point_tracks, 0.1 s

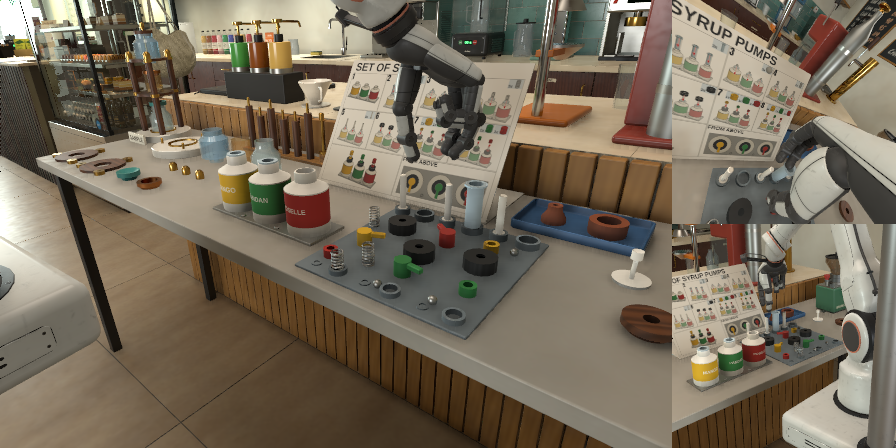R 160 -126 724, 4 91 41, 95 -15 26, 47, tips 21 32 177, 34 100 178, 9 101 178, -14 57 94, -30 55 85. Base. Camera 338, -4 -91 -41
0: (435.7, 70.5, 0.675)
1: (413.2, 149.1, 0.715)
2: (449.7, 144.7, 0.733)
3: (0.021, 0.032, 0.177)
4: (0.034, 0.100, 0.178)
5: (0.009, 0.101, 0.178)
6: (-0.014, 0.057, 0.094)
7: (-0.030, 0.055, 0.085)
base: (0.000, 0.000, 0.000)

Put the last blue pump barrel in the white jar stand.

0: (467.1, 80.6, 0.667)
1: (443.2, 159.6, 0.707)
2: (479.0, 154.5, 0.725)
3: (0.021, 0.033, 0.177)
7: (-0.031, 0.056, 0.084)
